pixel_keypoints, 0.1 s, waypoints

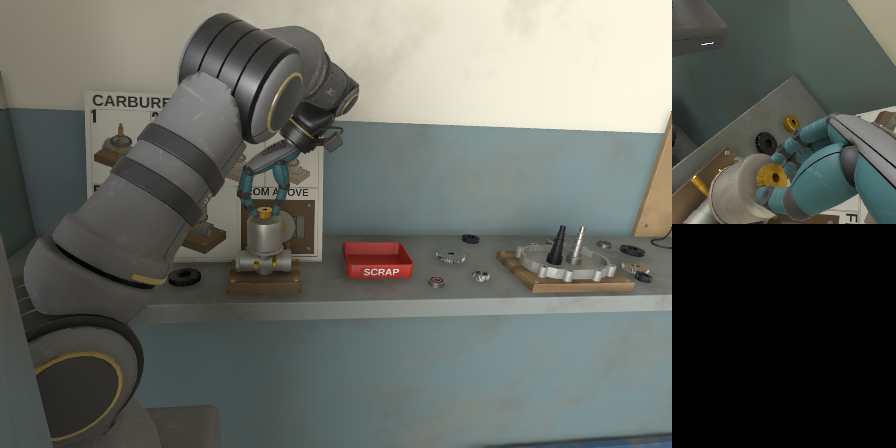R -116 -25 707, -6 93 37, -98 2 -19, 19, tips 14 23 105, 20 56 105, 5 54 105. Base. Camera 376, 6 -93 -36

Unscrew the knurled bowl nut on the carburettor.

R428365500435474502422477494t500517495i499494499m500494498 B500500500
